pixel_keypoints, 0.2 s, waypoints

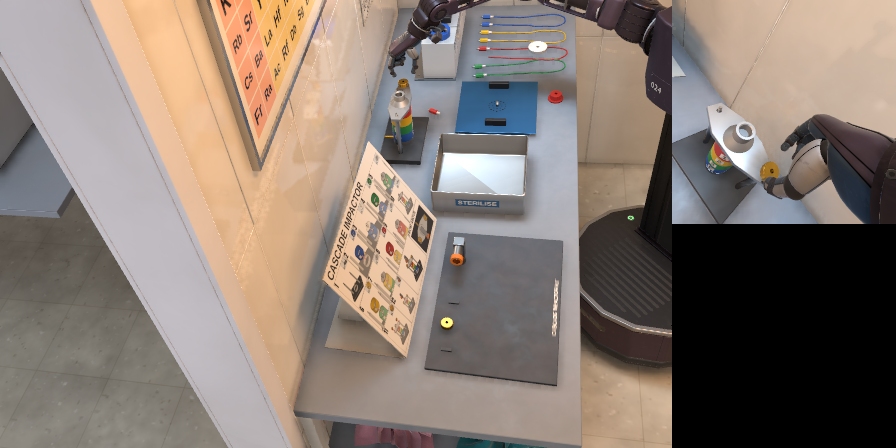R 185 -417 1974, 16 68 71, -99 15 8, 25, tips 13 13 104, 13 65 105, 5 36 62, -8 34 55, -18 32 50. Base. Camera 2142, -15 -67 -73

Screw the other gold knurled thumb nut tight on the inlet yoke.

R567221484580278482561281484t500500500i500500500m500500500l500500499 B500500500
